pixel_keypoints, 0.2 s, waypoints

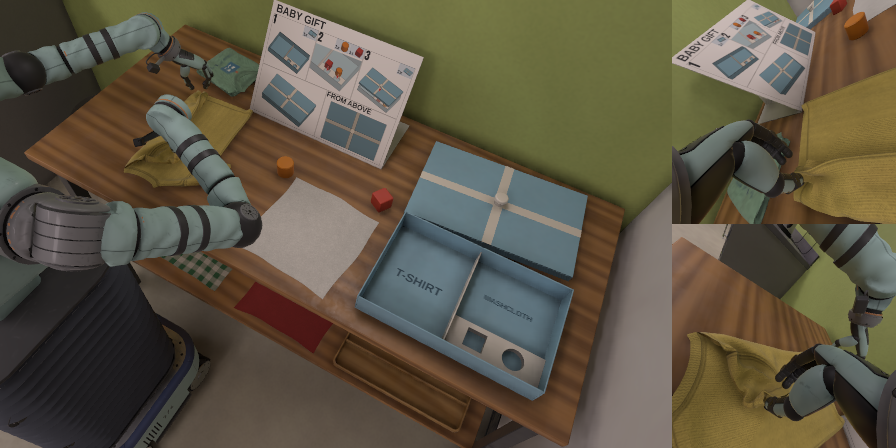R -410 -202 1215, -6 55 83, -36 -79 50, 22, tips 13 22 105, 18 57 105, 3 57 105. L -381 -384 1340, -7 55 84, -96 20 -21, 22, tips 13 -22 105, 18 -57 105, 4 -57 105. Base. Camera 994, 7 -55 -83

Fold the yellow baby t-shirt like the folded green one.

R334322502348387500343366503t500500500i500500500m500500500 L348236493347294493365290494t500500500i500500500m500500500 B500500500
